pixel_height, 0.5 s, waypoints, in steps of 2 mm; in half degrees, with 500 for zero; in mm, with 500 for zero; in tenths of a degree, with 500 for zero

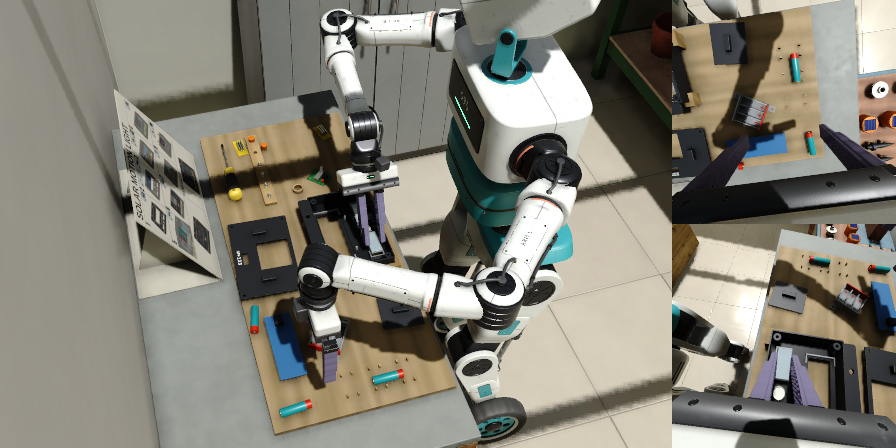R 92 1389 1134, 12 87 -48, -96 -3 -28, 24. L -26 1328 812, 0 100 0, 28 0 -96, 128. Base. Camera 2312, 0 76 65, 100 0 0

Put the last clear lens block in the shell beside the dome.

R373239459500501506477 L319345492 B500500500
